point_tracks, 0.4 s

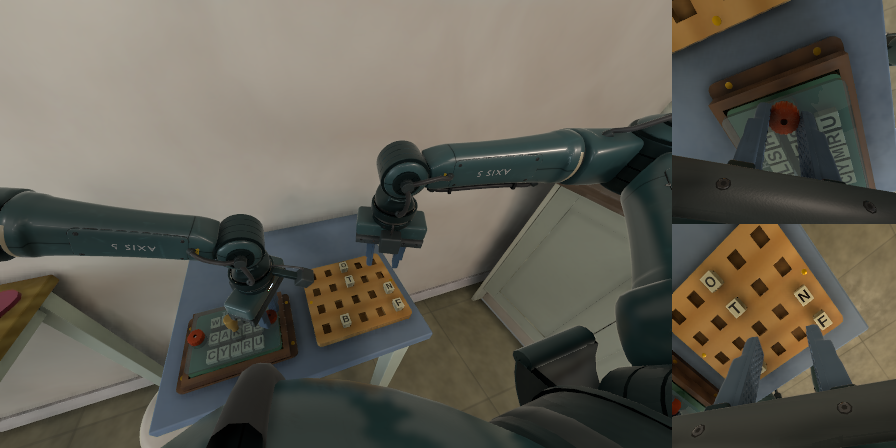R 94 72 454, 2 70 71, 99 9 -12, 40. L -135 182 451, -1 76 66, -29 63 -72, 25. Base. Camera 494, 0 -76 -65
0: (390.5, 215.7, 0.369)
1: (366.6, 257.1, 0.458)
2: (396.5, 260.3, 0.451)
10: (254.6, 277.9, 0.373)
11: (262.3, 324.0, 0.435)
12: (273.6, 303.5, 0.468)
base: (0.000, 0.000, 0.000)

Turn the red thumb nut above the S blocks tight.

0: (390.5, 215.9, 0.369)
1: (366.6, 257.3, 0.458)
2: (396.6, 260.5, 0.450)
10: (254.3, 278.3, 0.372)
11: (262.9, 315.4, 0.448)
12: (273.0, 312.3, 0.453)
